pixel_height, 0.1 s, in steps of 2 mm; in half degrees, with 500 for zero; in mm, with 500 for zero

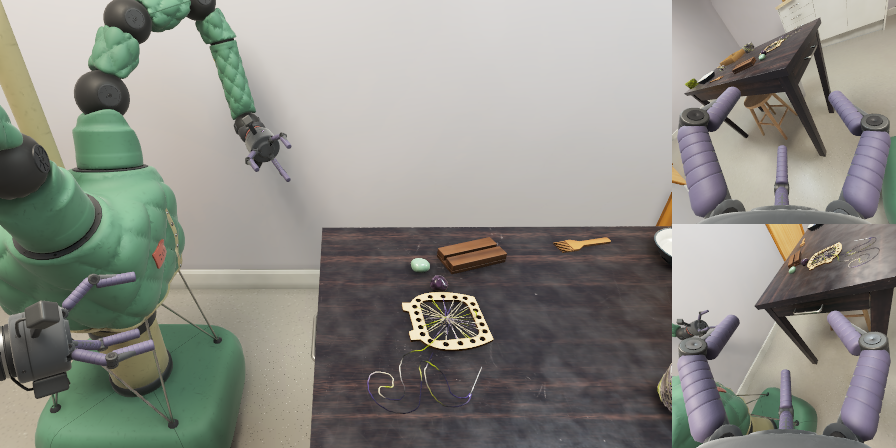R -270 444 439, 82 19 54, 55 -1 -83, 102. L -153 510 1040, 46 11 -88, -88 -4 -47, 102. Camera 1293, -1 55 83, 100 1 0

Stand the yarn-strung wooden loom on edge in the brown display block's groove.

R143318423500500500501 L278166390500500500500
